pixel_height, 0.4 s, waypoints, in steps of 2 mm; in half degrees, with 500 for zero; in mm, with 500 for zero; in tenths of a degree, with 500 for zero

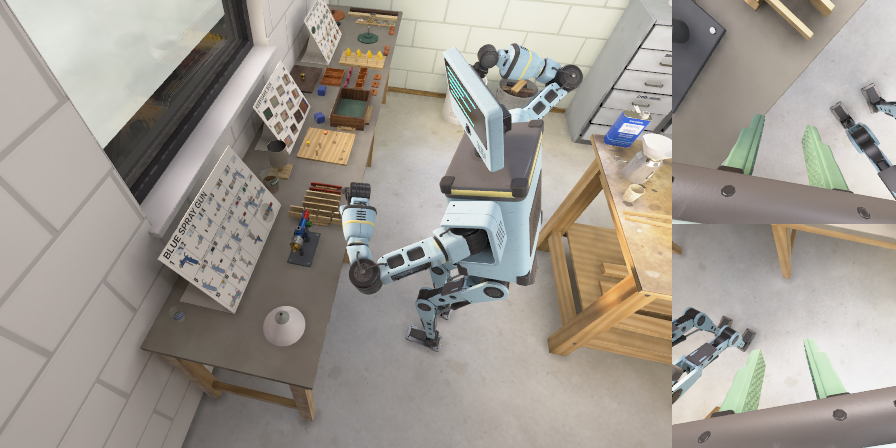R 516 917 1344, -33 94 -7, -23 -1 97, 40. L 69 1164 874, -9 100 1, 96 9 26, 39. Base. Camera 2079, 0 79 61, 100 -1 0

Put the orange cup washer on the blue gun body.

R456102581500501501500 L353226457497510489500 B500500500
